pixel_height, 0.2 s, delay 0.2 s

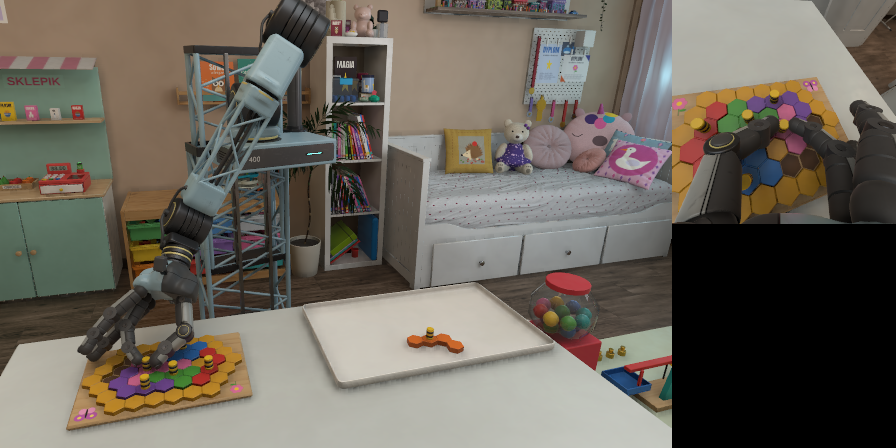R -326 494 716, -8 64 -77, -99 -10 1, 10, tips 0 -18 176, 30 95 177, 0 16 178, -30 104 173. Camera 541, 1 32 95, 100 -2 0

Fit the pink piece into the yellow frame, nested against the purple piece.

R147352049500500500504t500497500i500502499m500503500r500501500
